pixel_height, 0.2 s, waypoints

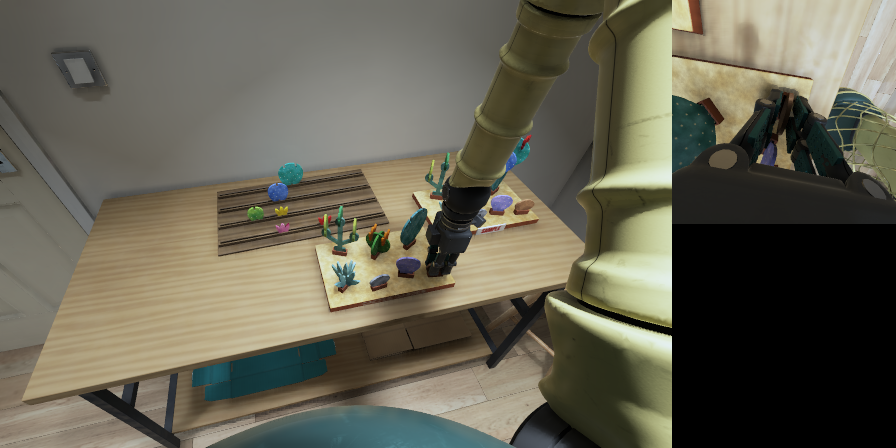R 251 637 491, 0 100 1, 9 1 -100, 18. Base. Camera 701, 0 71 70, 100 0 0

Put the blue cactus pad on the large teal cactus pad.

R440257089499499500500 B500500500
